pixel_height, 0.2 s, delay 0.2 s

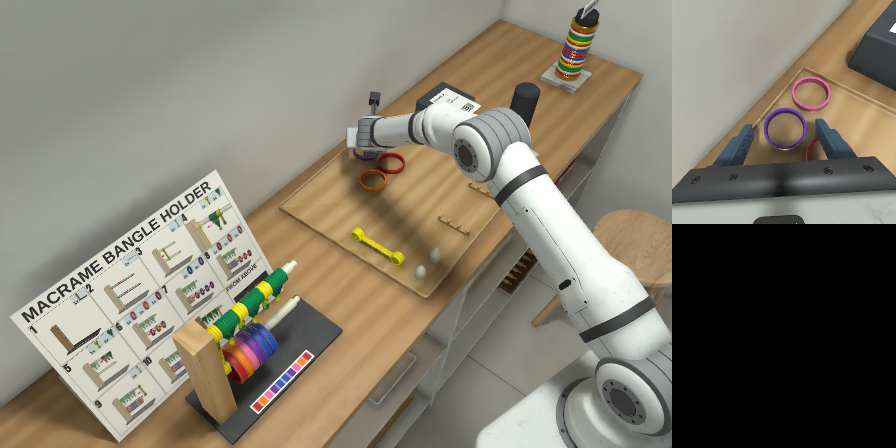R 77 954 1092, -1 71 71, 100 0 2, 80. Base. Camera 1015, 0 76 65, 100 0 0

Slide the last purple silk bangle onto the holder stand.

R366142049500500500500 B500500500
